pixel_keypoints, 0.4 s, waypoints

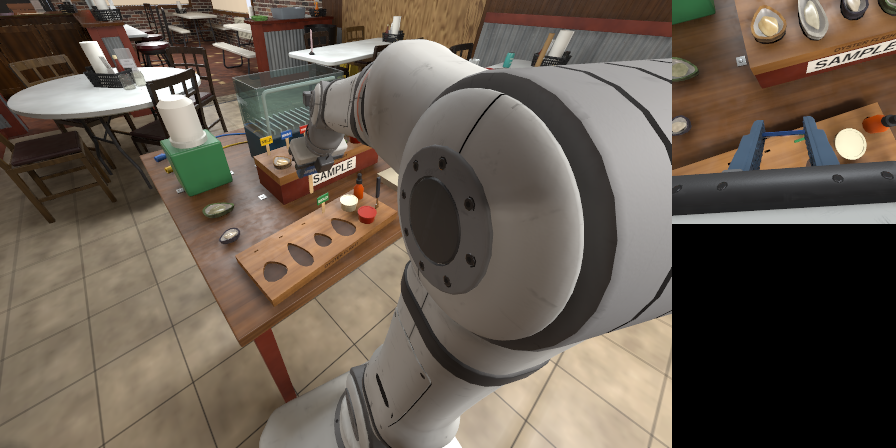R -64 -132 626, -28 26 92, 87 -33 35, 39. Base. Camera 498, 0 -74 -68

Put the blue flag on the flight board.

R459420441437464437456451446
